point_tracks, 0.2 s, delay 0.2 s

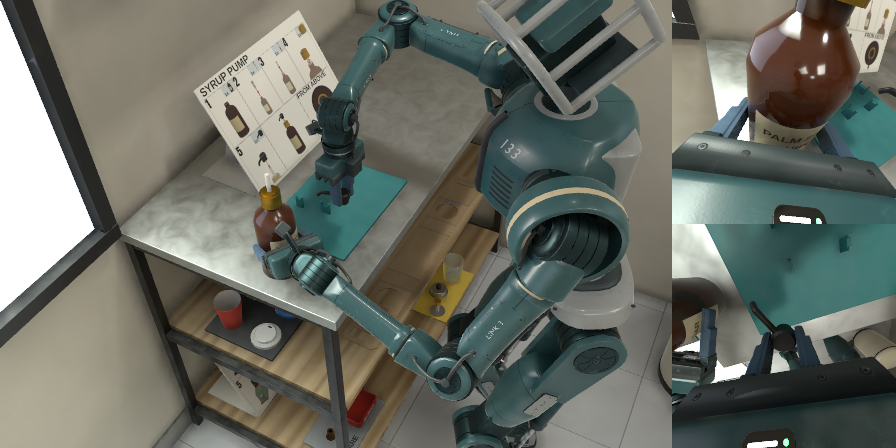R 15 -62 1543, 7 72 69, 60 -58 55, 30. L -122 37 1518, -43 -29 86, 87 -38 31, 85. Base. Camera 1140, -7 -72 -69
0: (338.3, 149.6, 1.460)
1: (335.0, 200.6, 1.529)
2: (348.9, 187.4, 1.557)
10: (299.3, 259.3, 1.415)
11: (299.2, 231.0, 1.534)
12: (254.5, 250.2, 1.501)
base: (0.000, 0.000, 0.000)

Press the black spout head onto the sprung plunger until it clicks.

0: (322.4, 129.0, 1.404)
1: (327.7, 179.1, 1.480)
2: (327.2, 172.9, 1.495)
10: (299.2, 259.1, 1.415)
11: (297.0, 231.8, 1.533)
12: (256.6, 249.2, 1.503)
